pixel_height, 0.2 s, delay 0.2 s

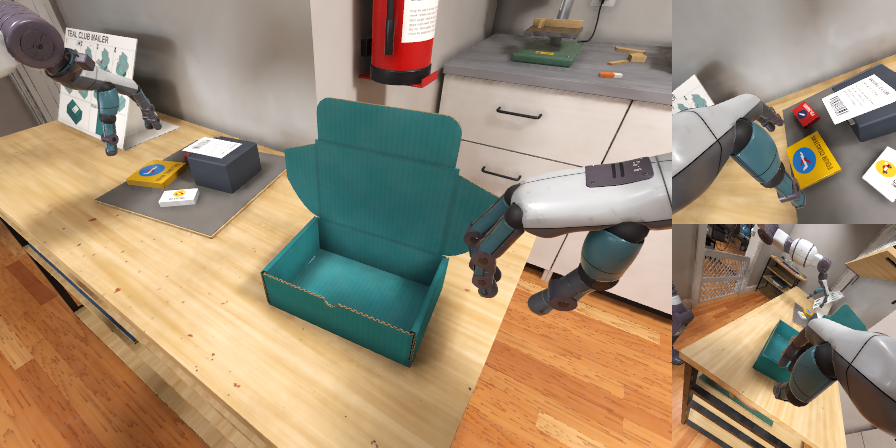R 178 285 246, -13 99 7, -87 -14 47, 30, tips 21 33 153, 30 83 154, 6 83 154. L -473 320 757, -2 100 -1, -24 -1 -97, 119, tips 21 13 152, 30 -129 154, 6 -130 155. Base. Camera 441, -2 62 79, 100 3 0

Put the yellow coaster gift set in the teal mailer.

R516287156500500500499t500500500i500501500m500499500 L145161048501500499500t500500500m500500500
